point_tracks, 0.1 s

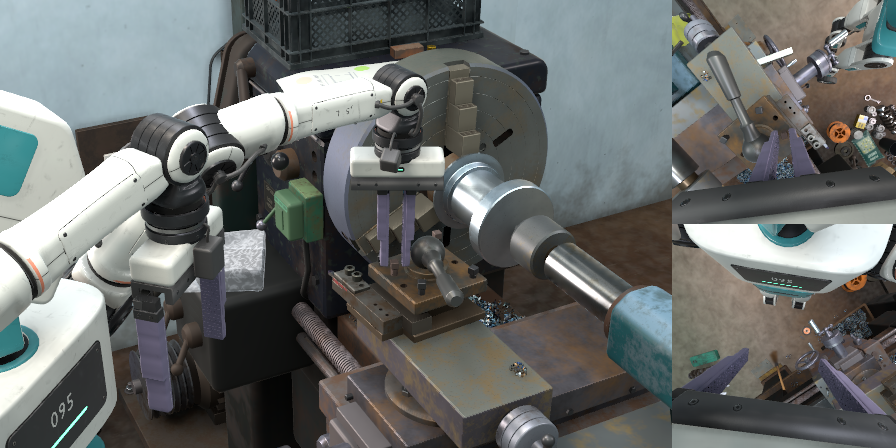R -162 152 1233, 1 87 49, 32 -46 83, 128. L 86 46 1633, 1 87 49, -100 0 2, 19. Camera 1113, -1 -87 -49
0: (179.4, 267.5, 1.174)
1: (157.4, 400.7, 1.171)
2: (215.2, 324.5, 1.294)
10: (395.6, 181.1, 1.575)
11: (380.4, 254.5, 1.633)
12: (407.4, 254.6, 1.633)

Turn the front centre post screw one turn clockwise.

0: (179.2, 267.5, 1.174)
1: (157.2, 400.6, 1.171)
2: (215.0, 324.4, 1.294)
10: (393.0, 171.0, 1.565)
11: (377.8, 245.1, 1.624)
12: (405.0, 245.2, 1.623)
